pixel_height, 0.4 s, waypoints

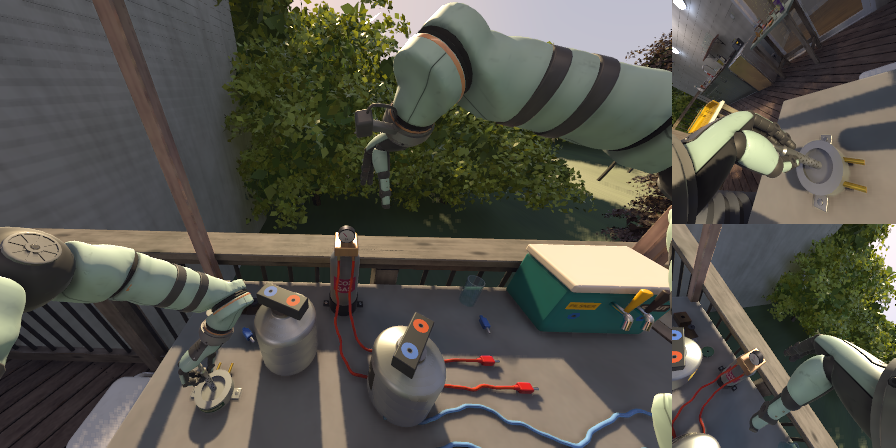R 71 160 368, 0 100 0, -21 0 98, 81, tips 13 -10 103, 18 89 104, 3 90 105. L -292 562 251, 1 100 0, 70 -1 71, 6, tips 13 -30 104, 20 -49 105, 5 -48 104. Base. Camera 666, 1 53 85, 100 -1 0

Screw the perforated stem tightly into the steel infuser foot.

R374189505 L203373103500602501494t499489497i499504499m500503499 B500500500
